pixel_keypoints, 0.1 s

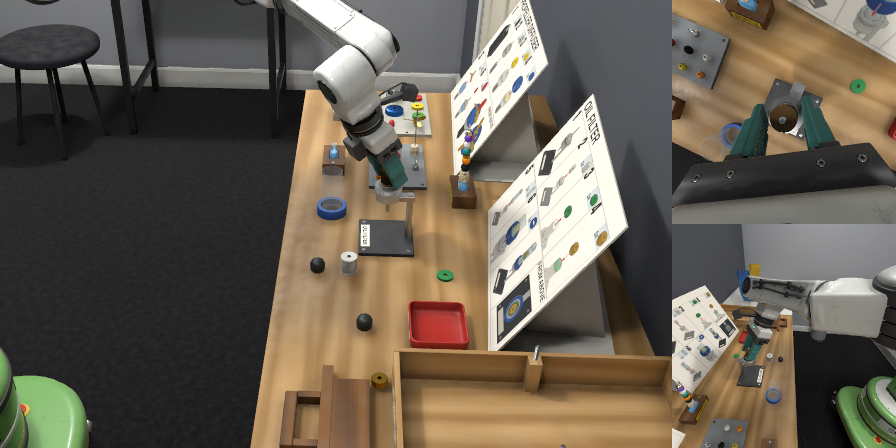R 95 -90 1414, 37 62 69, 52 48 -70, 42. Base. Camera 1652, 1 -83 -56

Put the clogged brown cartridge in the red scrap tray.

R529351499546415494560430504 B500500500
